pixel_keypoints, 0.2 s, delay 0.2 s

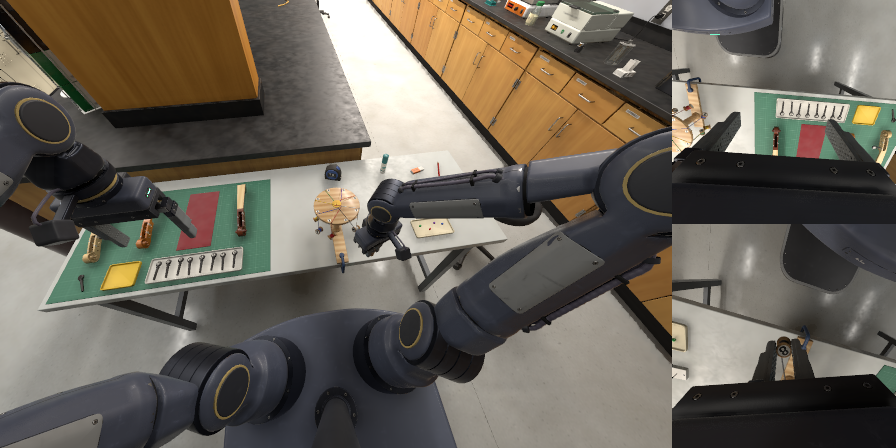R 101 73 633, -1 53 85, -85 44 -29, 19. L -330 20 411, 0 55 83, -99 13 -9, 110. Camera 731, 0 -55 -83

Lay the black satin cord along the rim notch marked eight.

R535524627530539615522546620 L264449501
